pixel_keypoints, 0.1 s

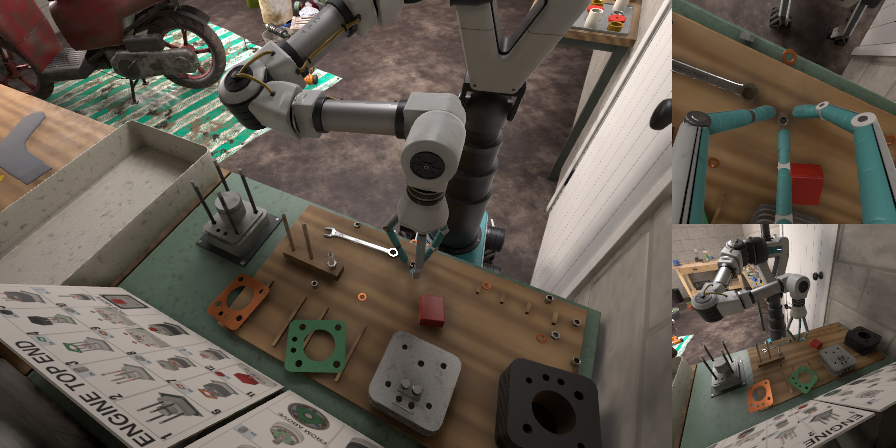R 155 77 739, 7 62 78, 82 41 -40, 24, tips 0 -18 199, 16 9 199, -16 9 199. Base. Camera 662, -7 -62 -78

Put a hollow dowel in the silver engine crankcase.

R582501501567550499585562502t500502500i498499500m502499500 B500500500
